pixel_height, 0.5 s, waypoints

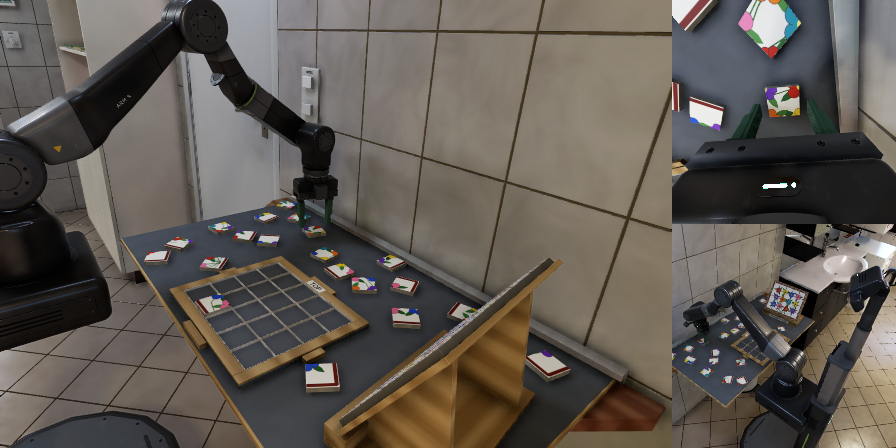R -40 450 1056, 0 100 0, 91 0 42, 65. Base. Camera 500, 2 40 92, 100 -4 0

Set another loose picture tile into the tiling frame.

R313226030 B500500500
